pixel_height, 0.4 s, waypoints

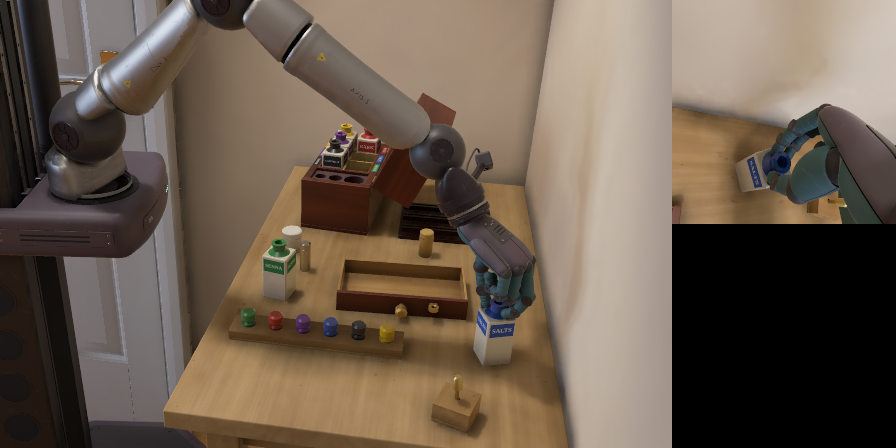R 250 573 893, 0 100 0, 82 0 -57, 18, tips 15 28 125, 24 61 126, 7 61 126, -10 40 66, -22 39 59. Base. Camera 667, 1 45 89, 100 -3 0

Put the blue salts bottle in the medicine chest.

R499301097500500500482t501516496i499494498m499492497r500500496l501500497 B500500500
